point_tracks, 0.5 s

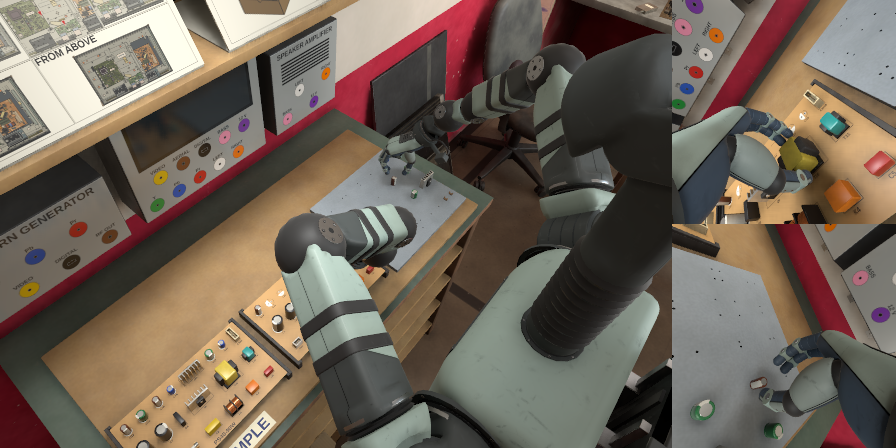R 152 -136 1180, -2 64 77, -98 -17 11, 30, tips 13 18 104, 20 60 105, 5 60 105, -8 34 56. L -1 90 1011, -6 61 79, 75 55 -37, 42, tips 12 -12 104, 20 -66 105, 5 -67 106, -9 -35 49. Base. Camera 904, 3 -63 -78
0: (401.5, 132.0, 1.088)
1: (404.9, 170.8, 1.177)
2: (385.5, 167.8, 1.183)
3: (0.013, 0.018, 0.104)
4: (0.020, 0.060, 0.105)
5: (0.005, 0.060, 0.105)
6: (-0.008, 0.034, 0.056)
10: (338.2, 231.3, 0.916)
11: (345.5, 272.9, 0.999)
12: (324.2, 256.2, 1.022)
13: (0.012, -0.012, 0.104)
14: (0.020, -0.066, 0.105)
15: (0.005, -0.067, 0.106)
16: (-0.009, -0.035, 0.049)
base: (0.000, 0.000, 0.000)

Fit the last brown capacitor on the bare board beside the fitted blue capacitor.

0: (400.8, 135.5, 1.097)
1: (404.4, 173.7, 1.187)
2: (384.9, 170.8, 1.192)
5: (0.005, 0.060, 0.106)
10: (336.5, 218.4, 0.878)
11: (344.6, 263.0, 0.961)
12: (321.7, 245.4, 0.985)
13: (0.012, -0.010, 0.104)
14: (0.020, -0.067, 0.105)
16: (-0.009, -0.033, 0.055)
